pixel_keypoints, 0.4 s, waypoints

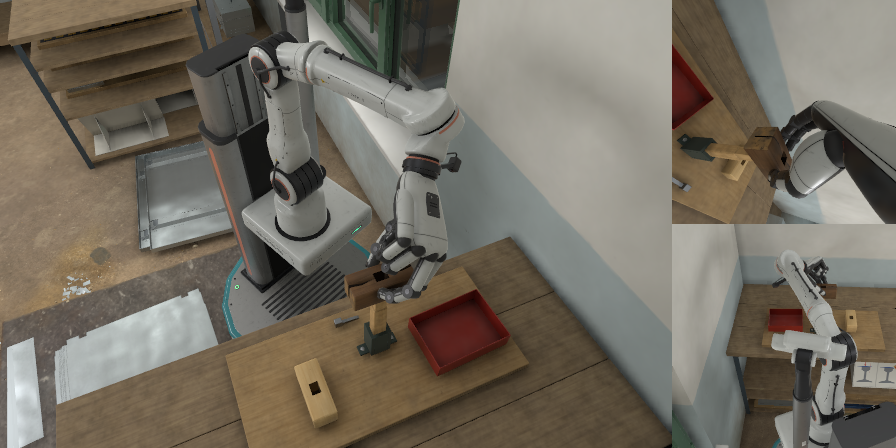R 85 96 847, -56 69 46, 37 71 -60, 46, tips 22 31 176, 33 98 178, 9 98 178, -14 60 80, -31 60 72. Camera 1031, -4 -63 -78

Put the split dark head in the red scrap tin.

R616483466563539463577572473t502526494i499487497m499488496r500500500l501499501
